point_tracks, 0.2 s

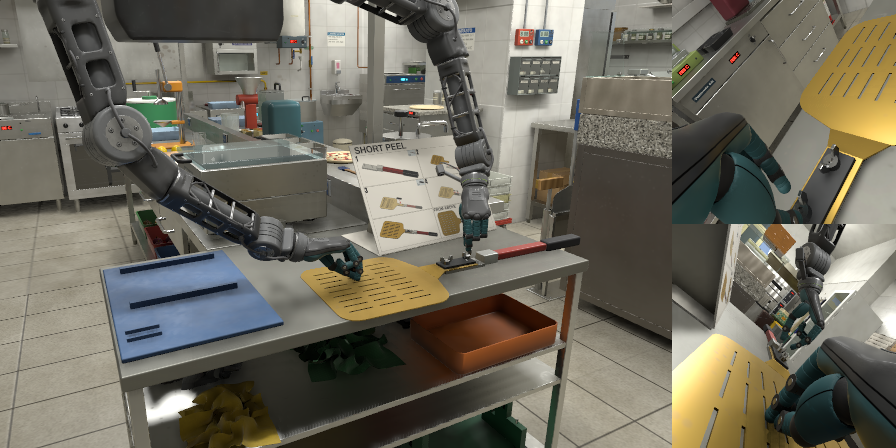R 36 119 1187, 55 78 30, 79 -60 12, 0, tips 15 51 122, 25 53 126, 6 54 126, -10 41 62. L 317 48 1252, 1 95 30, 10 -30 95, 9, tips 15 -30 124, 15 -64 125, 6 -44 75, -10 -40 66. Base. Camera 484, -1 -95 -30
0: (321.7, 234.2, 1.151)
1: (347.4, 277.7, 1.186)
2: (354.3, 272.3, 1.189)
3: (0.015, 0.051, 0.122)
4: (0.025, 0.053, 0.126)
5: (0.006, 0.054, 0.126)
6: (-0.010, 0.041, 0.062)
10: (470.5, 194.7, 1.216)
11: (466.0, 241.0, 1.266)
12: (467.6, 245.1, 1.239)
13: (0.015, -0.030, 0.124)
14: (0.015, -0.064, 0.125)
15: (0.006, -0.044, 0.075)
16: (-0.010, -0.040, 0.066)
base: (0.000, 0.000, 0.000)

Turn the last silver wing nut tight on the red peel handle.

0: (320.7, 238.0, 1.154)
1: (345.5, 281.8, 1.188)
2: (352.5, 276.6, 1.191)
3: (0.016, 0.049, 0.122)
4: (0.023, 0.046, 0.124)
5: (0.006, 0.048, 0.124)
10: (469.9, 198.8, 1.219)
11: (465.2, 244.7, 1.270)
12: (467.2, 248.9, 1.243)
15: (0.006, -0.044, 0.074)
